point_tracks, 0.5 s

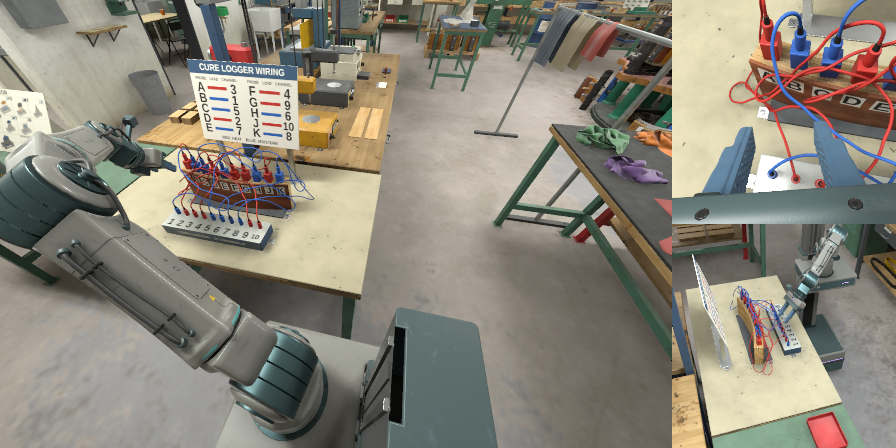R -551 -179 780, -3 4 100, 100 -2 3, 46. Base. Head -77 47. Camera 680, 0 -68 -73
0: (132.7, 155.1, 0.660)
1: (152.0, 167.2, 0.779)
2: (173.2, 167.0, 0.781)
base: (0.000, 0.000, 0.000)
head: (-1.344, 0.821)

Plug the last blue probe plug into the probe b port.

0: (79.1, 160.0, 0.583)
1: (105.1, 176.3, 0.700)
2: (137.4, 175.8, 0.703)
